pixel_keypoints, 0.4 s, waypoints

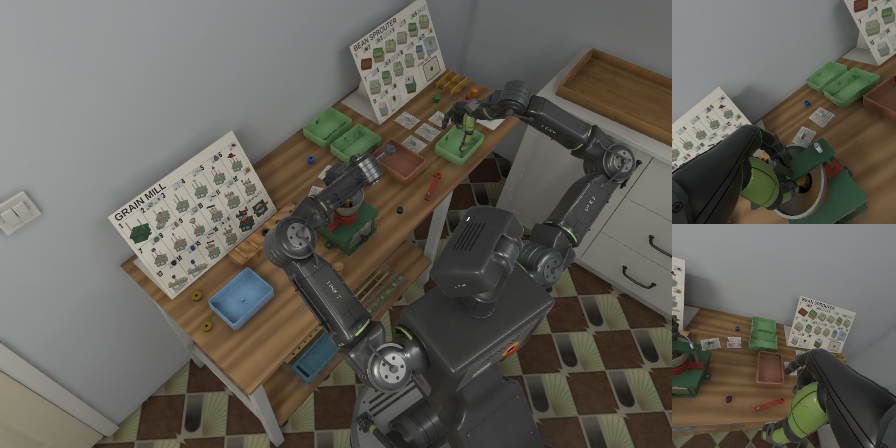R 318 -239 1360, -22 66 72, -40 -74 55, 53, tips 15 0 125, 15 92 125, 7 44 74, -10 40 66, -21 39 60. L 26 -94 1417, 7 54 84, 69 58 -43, 24, tips 15 -25 125, 23 -65 125, 6 -63 125, -10 -43 56, -22 -41 51. Base. Camera 1287, -1 -59 -81

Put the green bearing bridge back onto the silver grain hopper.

R634312500624381499608354502t500499500i500500500m500500501r500500500l500500500 L505409501516459498501441503t500507499i500491500m500490500r501503503l500501504 B500500500
